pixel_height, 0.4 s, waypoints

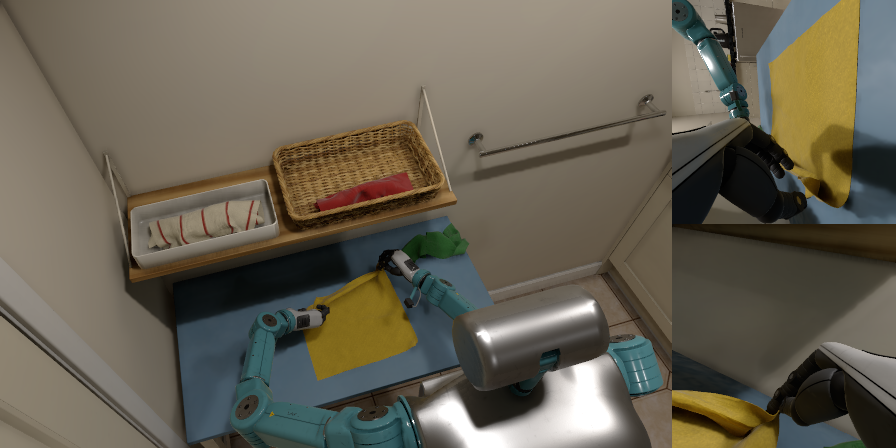R 95 1336 869, -63 69 36, -25 -62 74, 0, tips 9 51 121, 20 40 122, 3 57 129. L -118 1330 710, 1 70 72, -100 0 1, 29, tips 15 -25 124, 21 -69 125, 4 -69 125. Base. Camera 1386, -3 79 61, 100 3 0

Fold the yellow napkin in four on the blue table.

R380264049t511528483i498484490m502479489 L307308076495495499505t500502500i500498500m500498500 B500500500
